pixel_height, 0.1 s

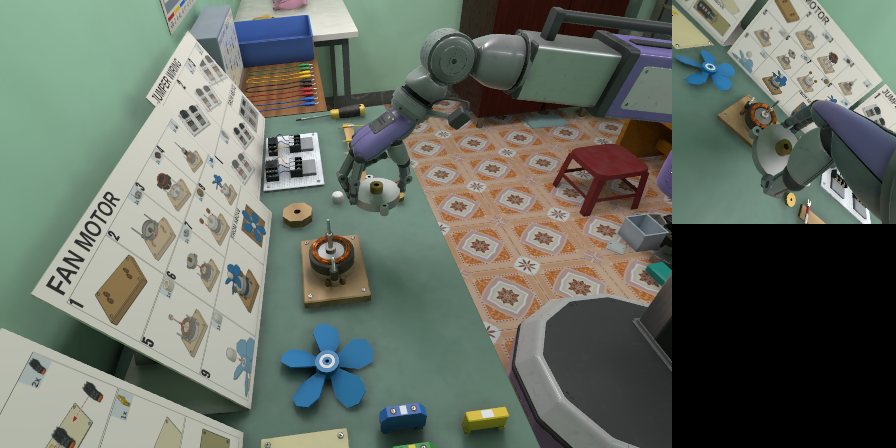R 40 405 554, 0 100 0, -98 0 -22, 71, tips 15 3 122, 24 88 123, 6 89 123, -8 28 64, -16 31 56. Base. Camera 538, -4 65 76, 100 7 0

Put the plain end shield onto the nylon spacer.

R351193151500507500485t502526498i499485500m500490499r500500498l500500501
